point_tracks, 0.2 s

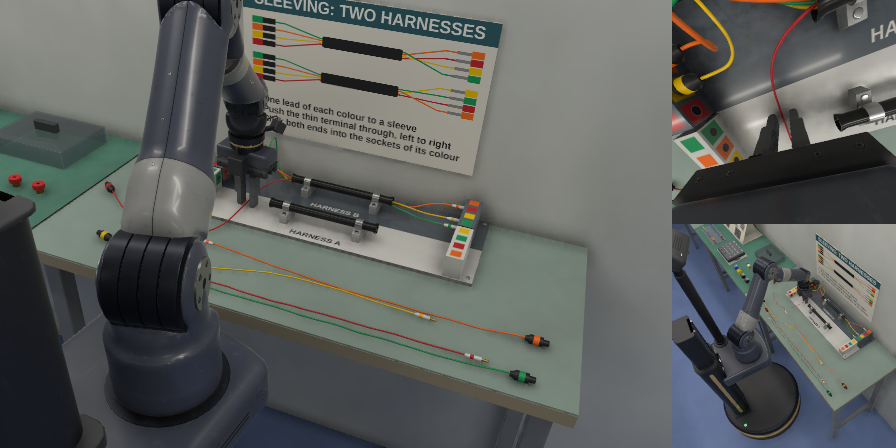R -180 -51 1271, -6 83 56, 91 28 -31, 18. Base. Camera 691, 6 -83 -55
0: (245.8, 145.3, 1.204)
1: (238.7, 195.7, 1.277)
2: (254.8, 200.7, 1.265)
base: (0.000, 0.000, 0.000)

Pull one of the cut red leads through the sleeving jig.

0: (245.9, 146.3, 1.204)
1: (242.2, 197.5, 1.275)
2: (251.5, 200.5, 1.268)
